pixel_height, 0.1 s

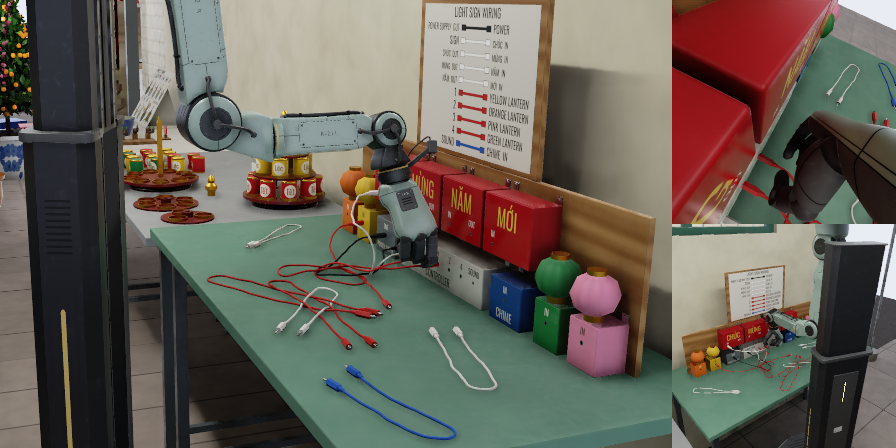R 170 484 1744, 6 89 45, 34 41 -85, 11, tips 23 34 129, 24 76 130, 8 54 83, -14 50 73. Base. Camera 546, 0 23 97, 100 -2 0

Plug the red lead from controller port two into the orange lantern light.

R411250076500500500498t500502500i500500500m500499506r501498506 B500500500
